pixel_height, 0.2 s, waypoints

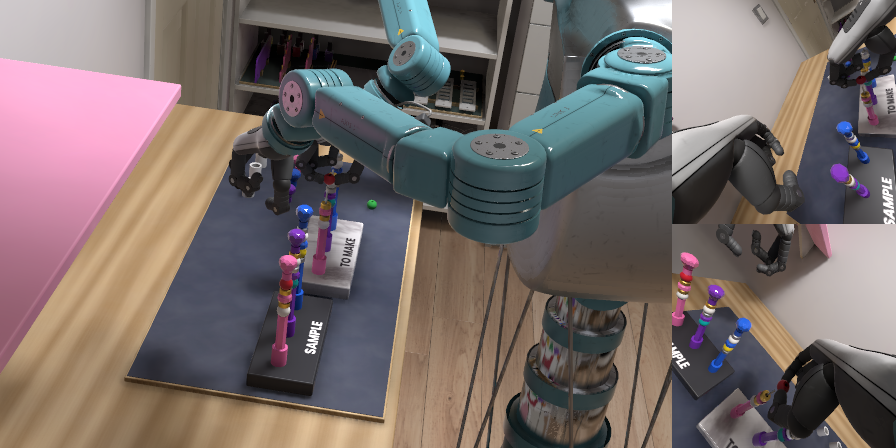R 66 759 1469, -4 100 0, -100 -4 -5, 4, tips 18 32 106, 18 59 108, 6 44 64. L -29 703 1284, 0 100 0, 68 0 -73, 16, tips 18 -25 106, 17 -69 108, 6 -43 74. Base. Camera 939, 5 49 87, 99 -10 0

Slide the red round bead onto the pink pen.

R325187174500500500496t501501499i501495498m500500500 L257204236500500500501t500500500i500500500m500500500 B500500500
